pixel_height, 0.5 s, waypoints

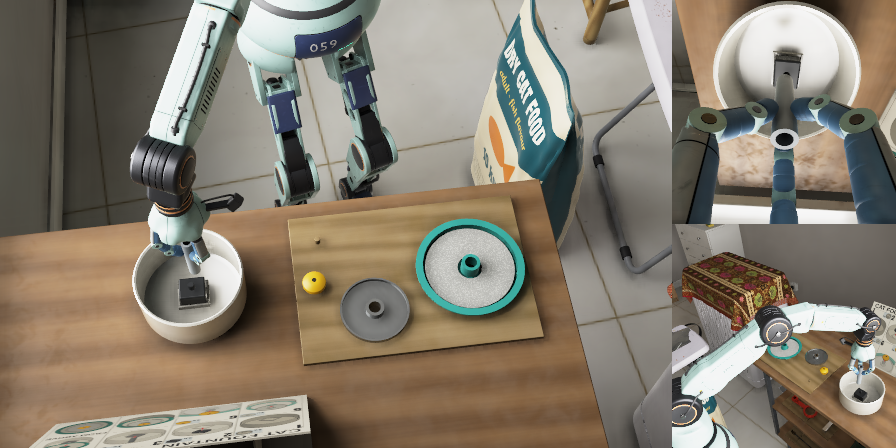R -262 1447 787, 0 100 1, -31 1 -95, 13, tips 0 -14 146, 13 8 146, -13 7 146. Base. Camera 1622, -1 87 50, 100 1 0

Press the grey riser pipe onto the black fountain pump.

R180252170499500501501t500523486i473483479m529484478 B500500500
